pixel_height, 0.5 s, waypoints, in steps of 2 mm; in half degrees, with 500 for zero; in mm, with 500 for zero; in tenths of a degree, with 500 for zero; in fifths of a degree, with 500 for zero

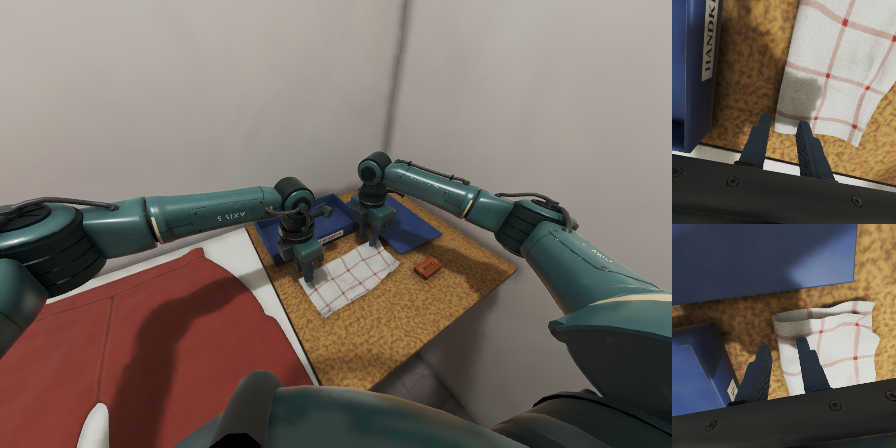R 90 433 455, 2 100 -2, 58 -3 -81, 28. L -75 432 337, 1 100 -2, 58 -2 -81, 28. Base. Head -17 40. Camera 1271, 0 64 77, 100 0 0

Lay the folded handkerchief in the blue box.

R367245402497502498500 L304279402498502498500 B500500500 E499500
